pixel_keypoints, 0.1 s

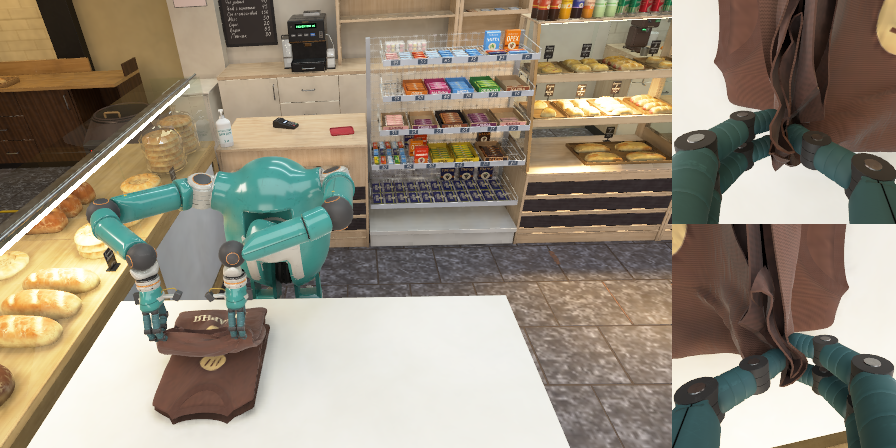R -483 306 1233, 10 94 31, 2 31 -95, 0, tips 0 -6 142, 12 10 145, -12 10 145. L -265 301 1239, 2 95 31, -3 -31 95, 3, tips 0 9 143, 12 -10 145, -12 -12 146. Base. Camera 1910, -5 -84 -54

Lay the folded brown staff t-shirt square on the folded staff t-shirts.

R315621492327675492325681492t500518490i500483492m500484492 L400616493405671490405676496t500479488i500518491m500518492 B500500500
